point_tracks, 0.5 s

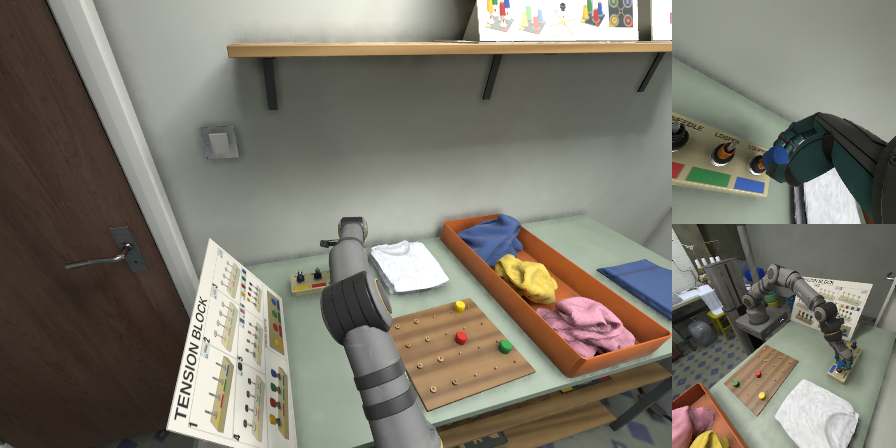R 48 114 892, -1 84 54, 20 -53 82, 20, tips 12 23 104, 21 56 105, 6 56 105. Base. Camera 1482, 0 -83 -56
0: (351.9, 227.5, 0.827)
1: (349.2, 262.9, 0.875)
2: (351.1, 254.9, 0.909)
3: (0.012, 0.023, 0.104)
4: (0.021, 0.056, 0.105)
5: (0.006, 0.056, 0.105)
base: (0.000, 0.000, 0.000)

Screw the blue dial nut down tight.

0: (351.0, 227.4, 0.825)
1: (346.7, 260.0, 0.885)
2: (352.9, 256.9, 0.898)
3: (0.015, 0.039, 0.099)
4: (0.019, 0.047, 0.103)
5: (0.005, 0.049, 0.103)
